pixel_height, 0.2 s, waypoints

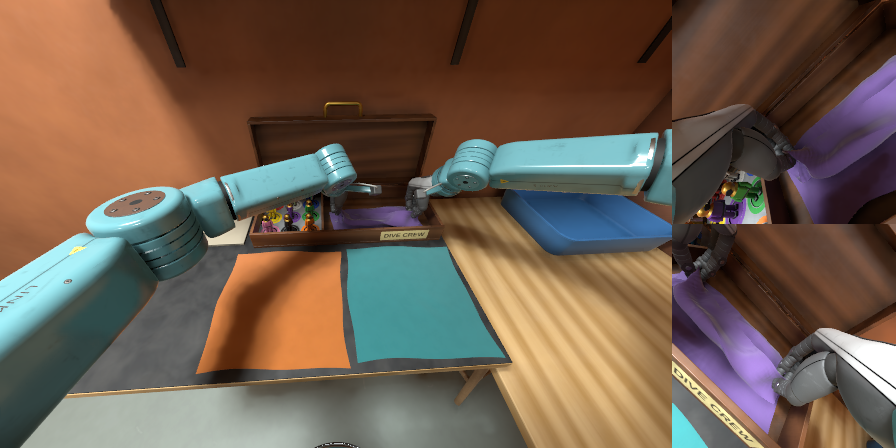R 208 390 461, 0 100 0, -16 0 99, 0, tips 16 43 122, 21 55 124, 4 57 123. L 4 398 482, -1 100 3, 6 3 -100, 0, tips 15 -43 122, 21 -55 125, 5 -54 124. Base. Head -3 43. Camera 427, 0 68 73, 100 0 0

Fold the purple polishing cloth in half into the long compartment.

R413212039t501508498i499492498m500497500 L336209031500501499500t502491496i500508497m500501500 B501500500 E500499
